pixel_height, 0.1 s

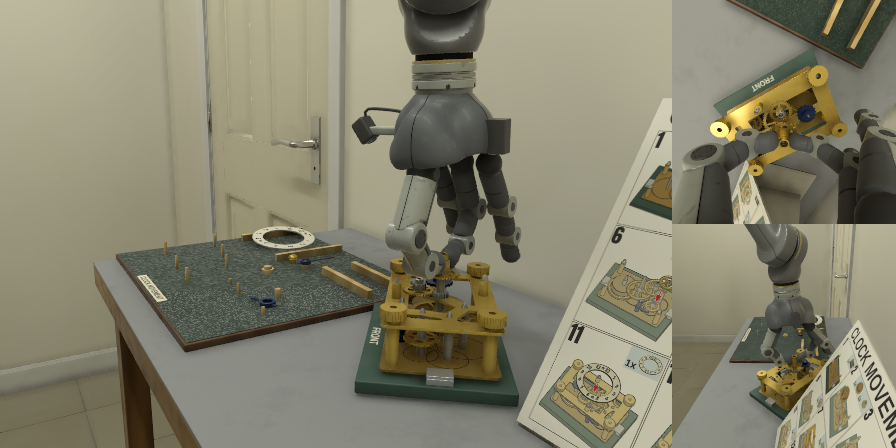R 110 171 553, 5 100 5, 64 -7 76, 11, tips 0 -18 157, 30 100 175, 0 15 160, -30 99 175. Base. Camera 267, 0 22 97, 100 -1 0

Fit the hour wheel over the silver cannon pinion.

R441271090500500500489t500503499i500500500m500494497r500500499 B500500500
